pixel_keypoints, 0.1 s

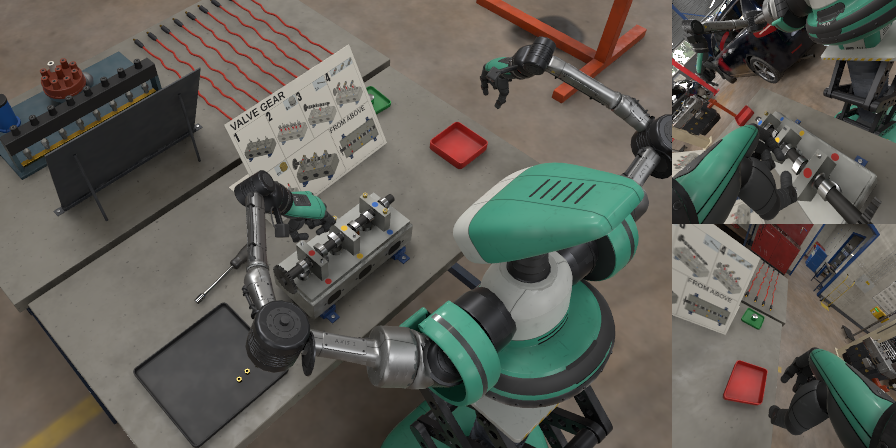R 385 -313 1678, 2 61 79, -43 -71 56, 22, tips 15 21 124, 16 72 125, 6 44 74, -10 40 66, -21 39 60. L -53 28 1505, 2 61 79, -92 32 -22, 7, tips 18 -31 106, 18 -63 108, 6 -43 74, -10 -40 66, -21 -39 60. Base. Camera 1404, -2 -61 -80

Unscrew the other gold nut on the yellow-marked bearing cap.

R662251500659317500649302500t500500500i500500500m500500500r500500500l500500500 L485444517482496518493495515t500500500i500500500m500500499r500500499l500500500 B500500500
